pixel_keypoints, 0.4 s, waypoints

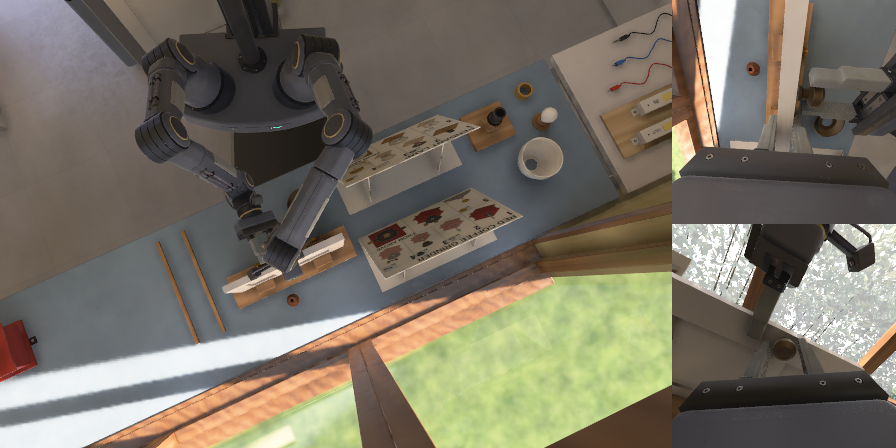R -185 90 1279, 42 90 -13, -77 28 -57, 40. L -129 102 1277, -1 14 99, -41 -90 12, 19. Base. Camera 1520, 0 -14 -99

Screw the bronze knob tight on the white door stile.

R416489500436547511431547491 L449548500451549499455558501 B499500500
